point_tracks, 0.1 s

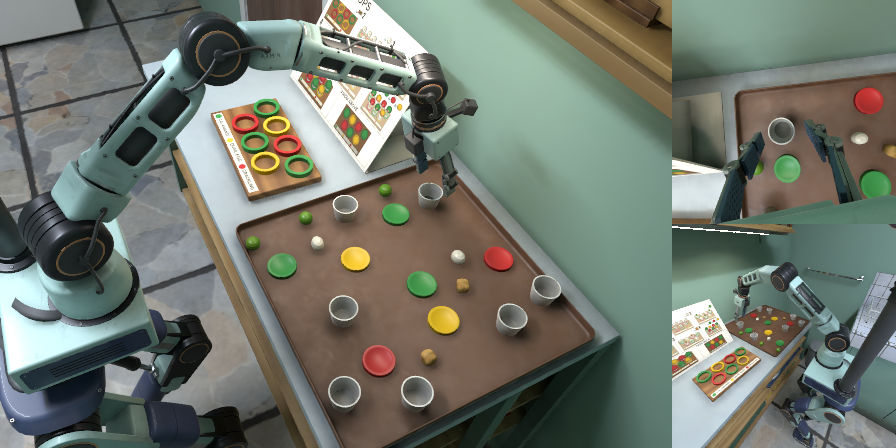R 208 -101 1170, 21 50 84, 58 63 -52, 71. Base. Camera 918, 4 -65 -76
0: (430.4, 139.2, 1.069)
1: (420.0, 162.6, 1.194)
2: (449.2, 188.0, 1.146)
base: (0.000, 0.000, 0.000)

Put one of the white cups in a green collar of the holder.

0: (428.7, 142.2, 1.080)
1: (418.6, 165.1, 1.205)
2: (447.5, 190.3, 1.157)
